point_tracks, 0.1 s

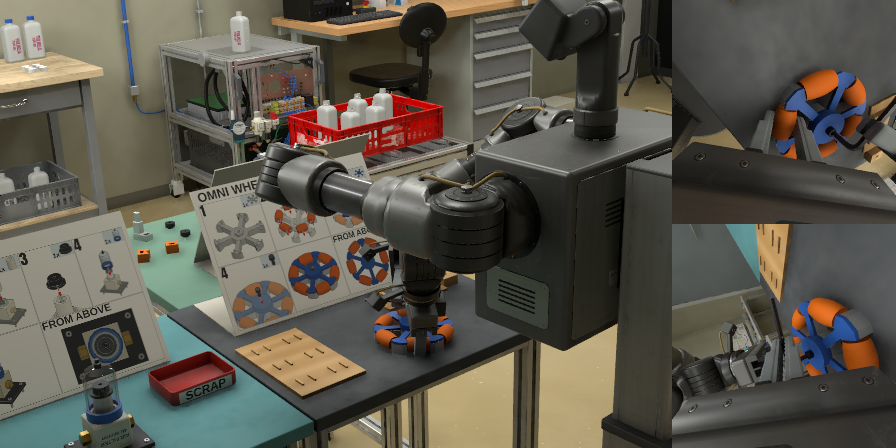R 117 143 1860, -18 72 -68, 12 70 71, 5. L 153 220 1806, 2 76 64, -9 -64 76, 29. Base. Camera 1697, -5 -94 -34
0: (404.0, 251.7, 1.941)
1: (395.5, 293.4, 1.851)
2: (396.5, 302.0, 1.868)
10: (419.5, 294.6, 1.729)
11: (415.2, 331.3, 1.825)
12: (419.2, 350.4, 1.788)
base: (0.000, 0.000, 0.000)

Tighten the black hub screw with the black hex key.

0: (404.0, 253.3, 1.942)
1: (395.7, 296.0, 1.854)
2: (396.5, 302.7, 1.868)
10: (419.4, 294.7, 1.729)
11: (415.8, 334.0, 1.820)
12: (418.6, 347.6, 1.793)
